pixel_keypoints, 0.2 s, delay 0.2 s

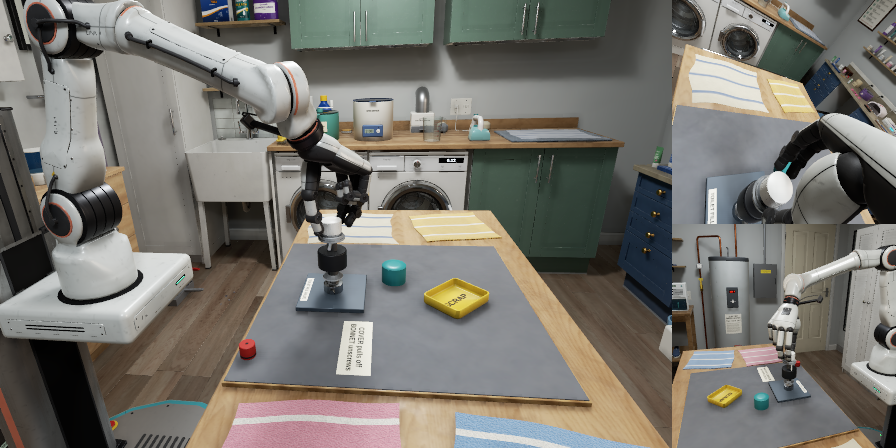R -8 -6 832, 2 93 36, 70 -27 66, 53, tips 21 29 177, 34 104 178, 8 104 178, -14 58 88, -31 56 80. Camera 1331, -3 -94 -35

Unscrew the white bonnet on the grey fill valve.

R493406500479496518510490480t500501500i500500500m500500500r500500504l500500504
